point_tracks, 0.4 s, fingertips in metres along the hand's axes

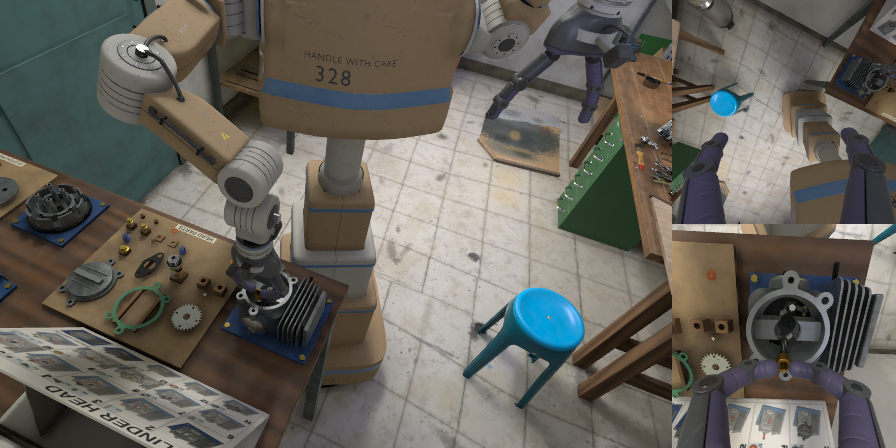R -151 136 788, -10 66 74, 93 34 -17, 10, tips 0 -14 130, 0 13 131. L 307 -167 605, -10 66 74, -99 0 -13, 126, tips 0 75 146, 0 -74 147. Base. Camera 790, 10 -66 -74
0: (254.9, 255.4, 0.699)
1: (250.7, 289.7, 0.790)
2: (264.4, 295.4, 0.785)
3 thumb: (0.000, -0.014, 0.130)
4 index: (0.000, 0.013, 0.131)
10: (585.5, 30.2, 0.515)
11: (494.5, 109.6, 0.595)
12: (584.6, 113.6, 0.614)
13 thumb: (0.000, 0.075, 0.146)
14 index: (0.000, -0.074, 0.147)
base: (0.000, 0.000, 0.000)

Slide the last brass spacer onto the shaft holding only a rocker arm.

0: (255.2, 259.1, 0.707)
1: (253.3, 293.7, 0.798)
2: (262.4, 297.4, 0.794)
3 thumb: (0.000, -0.006, 0.125)
4 index: (0.000, 0.000, 0.124)
10: (585.4, 30.2, 0.515)
11: (494.5, 109.6, 0.595)
12: (584.5, 113.6, 0.614)
